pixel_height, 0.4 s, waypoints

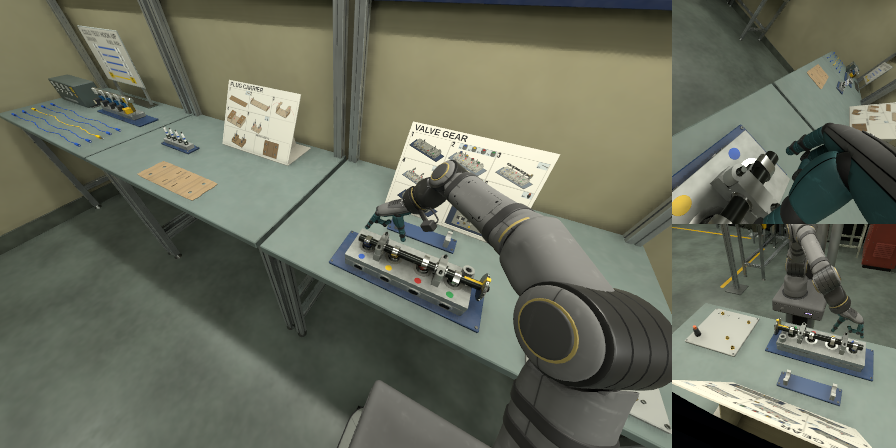R 129 469 437, 0 100 0, -89 1 46, 60, tips 12 -10 103, 13 89 104, 5 36 66. Base. Camera 597, 0 71 70, 100 0 0

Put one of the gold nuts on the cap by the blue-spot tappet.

R388229143500507500481t500515501i499489501m501500496
